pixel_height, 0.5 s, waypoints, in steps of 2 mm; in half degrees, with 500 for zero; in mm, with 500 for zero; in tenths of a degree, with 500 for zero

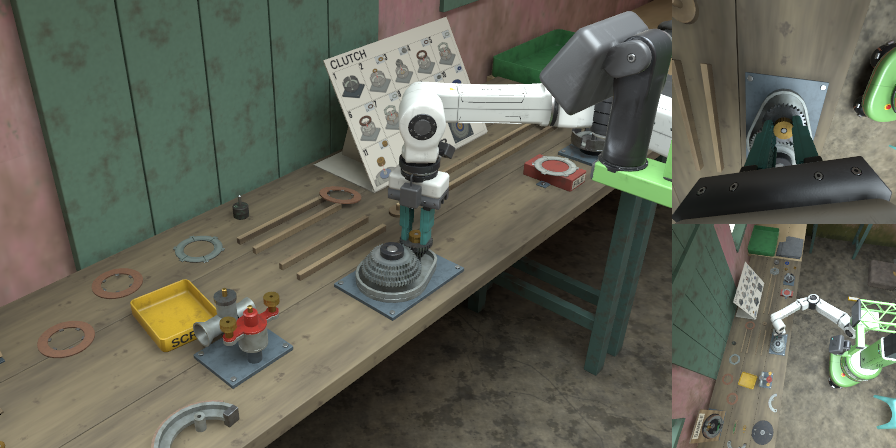R 132 726 1128, 0 100 0, 89 0 -46, 25. Base. Camera 1625, -1 53 85, 100 2 0

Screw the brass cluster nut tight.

R415233449500502500516 B500500500
